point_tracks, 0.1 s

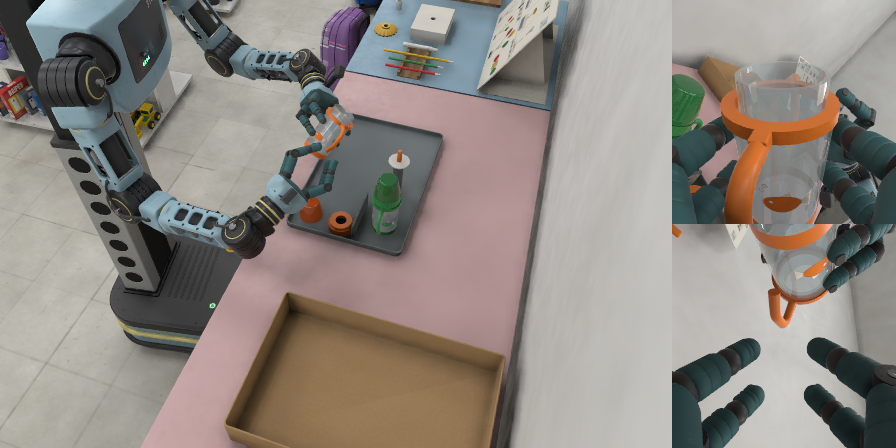R -29 -132 1164, 68 -72 14, -68 -69 -25, 30, tips 19 -23 131, 19 23 131, -19 22 131, -19 -22 131. L -16 -200 1249, 23 76 -60, -75 -25 -61, 51, tips 19 32 130, 19 -35 131, -19 -34 131, -19 32 131. Base. Camera 1060, -1 -64 -77
0: (278.8, 199.5, 1.147)
1: (329.2, 165.5, 1.170)
2: (312.0, 147.4, 1.158)
3: (0.019, -0.023, 0.131)
4: (0.019, 0.023, 0.131)
5: (-0.019, 0.022, 0.131)
6: (-0.019, -0.022, 0.131)
10: (315.8, 93.7, 1.321)
11: (314.9, 123.3, 1.228)
12: (340.1, 135.0, 1.271)
13: (0.019, 0.032, 0.130)
14: (0.019, -0.035, 0.131)
15: (-0.019, -0.034, 0.131)
16: (-0.019, 0.032, 0.131)
base: (0.000, 0.000, 0.000)

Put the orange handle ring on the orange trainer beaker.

0: (280.5, 196.1, 1.125)
1: (330.7, 160.7, 1.151)
2: (311.6, 143.3, 1.148)
3: (0.019, -0.024, 0.131)
5: (-0.019, 0.023, 0.131)
6: (-0.019, -0.023, 0.131)
10: (317.5, 92.3, 1.331)
11: (319.1, 126.0, 1.248)
12: (340.0, 132.9, 1.280)
13: (0.019, 0.003, 0.121)
14: (0.019, 0.012, 0.110)
15: (-0.019, 0.012, 0.110)
16: (-0.019, -0.012, 0.111)
